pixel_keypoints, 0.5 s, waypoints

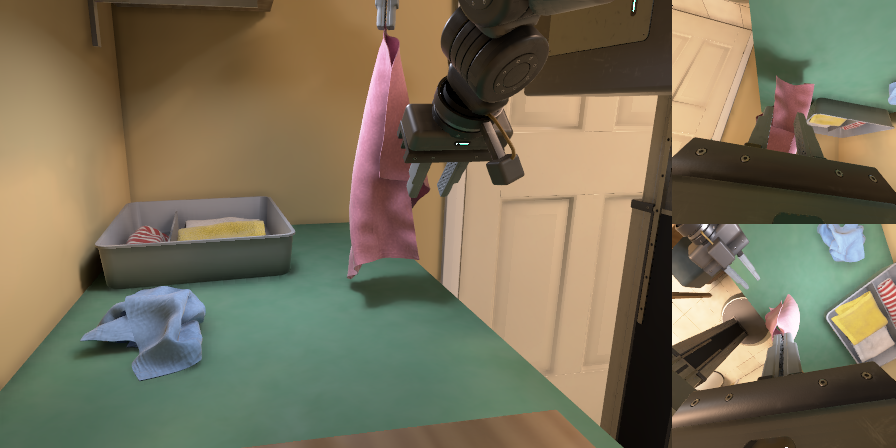R 71 -290 693, -4 99 12, -98 -7 19, 2. L 118 -49 618, -12 54 84, -98 4 -17, 30. Base. Camera 301, 0 -97 -24

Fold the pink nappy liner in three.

R557101497561195504543193491 L618330497570433501608432498 B500500500
